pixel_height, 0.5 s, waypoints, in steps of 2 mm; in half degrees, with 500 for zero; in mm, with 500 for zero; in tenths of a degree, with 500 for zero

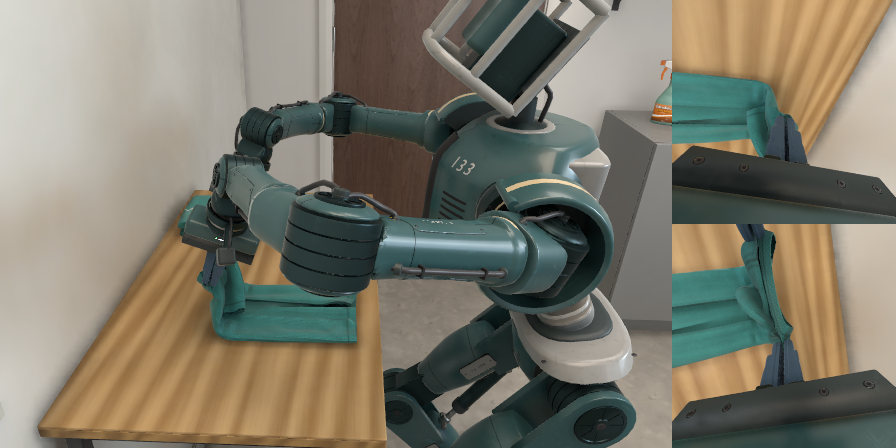R -196 484 895, -32 93 -19, -95 -32 4, 4. L -199 486 750, -32 93 20, -94 -33 4, 2. Base. Camera 1373, 1 46 89, 100 -1 0

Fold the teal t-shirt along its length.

R230231446500500500502 L213274445500500500498 B500500500
